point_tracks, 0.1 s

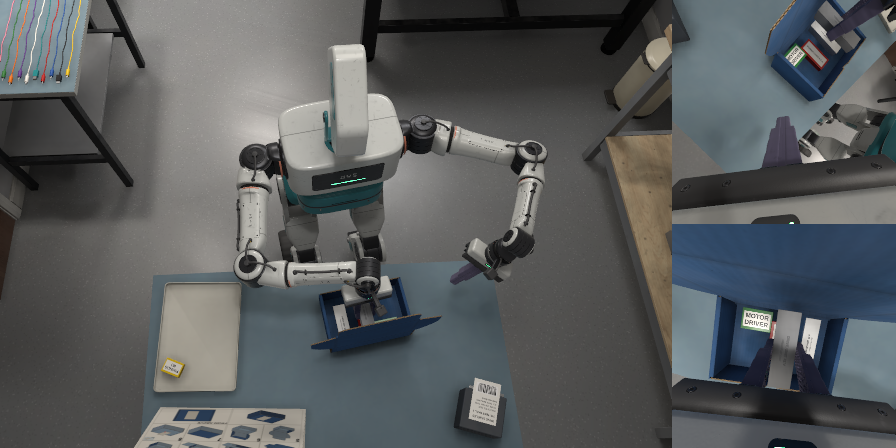R 84 256 1554, 2 53 85, -97 21 -12, 35. L 346 159 1551, -43 43 79, -81 -57 -14, 0. Base. Camera 1654, 2 -38 -92
0: (365.4, 294.0, 1.452)
1: (373.2, 309.0, 1.557)
2: (354.9, 313.5, 1.551)
10: (481.6, 262.4, 1.456)
11: (451.9, 276.0, 1.549)
12: (457.3, 279.8, 1.552)
base: (0.000, 0.000, 0.000)

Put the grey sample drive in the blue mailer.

0: (368.7, 293.1, 1.454)
1: (370.4, 309.8, 1.557)
2: (363.7, 311.3, 1.555)
10: (481.6, 262.3, 1.456)
11: (451.9, 276.0, 1.549)
12: (457.3, 279.8, 1.552)
